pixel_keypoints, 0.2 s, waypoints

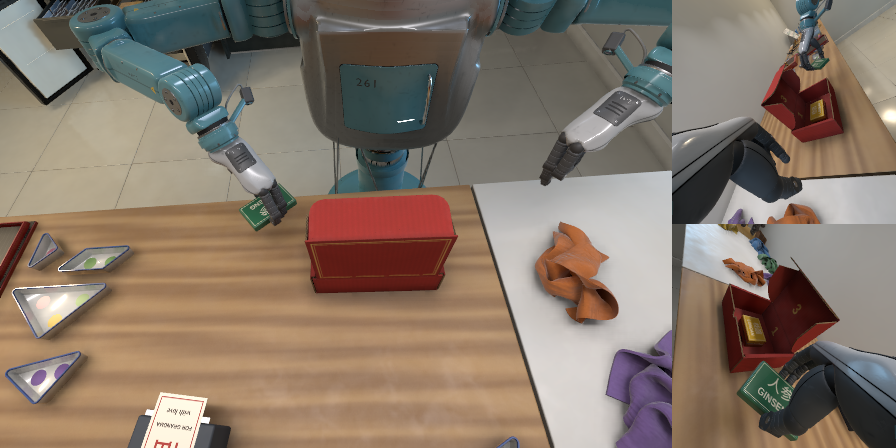R -127 -37 641, 7 54 84, 64 62 -45, 52, tips 15 11 125, 21 78 125, 4 78 126. L 348 -81 543, 0 58 82, 83 -46 32, 14, tips 15 -27 125, 15 -67 126, 7 -43 74. Base. Camera 633, -7 -53 -84

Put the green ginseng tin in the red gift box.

R451392507453447500472471514t502527495i500482496m500490498 L766327500723417499712429501t500500500i500500500m500500500
